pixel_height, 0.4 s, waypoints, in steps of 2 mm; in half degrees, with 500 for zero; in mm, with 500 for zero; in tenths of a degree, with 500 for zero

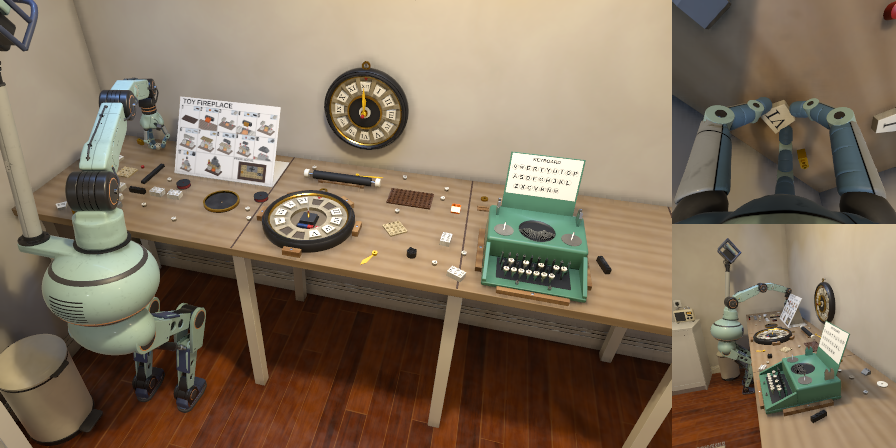R -783 1047 1966, -2 100 -4, -99 -3 -10, 29, tips 0 -24 147, 14 8 144, -22 16 147. Base. Camera 1858, -1 60 80, 100 2 0

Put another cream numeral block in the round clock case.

R153141425500514499485t500508498i500500500m507490497 B501501500
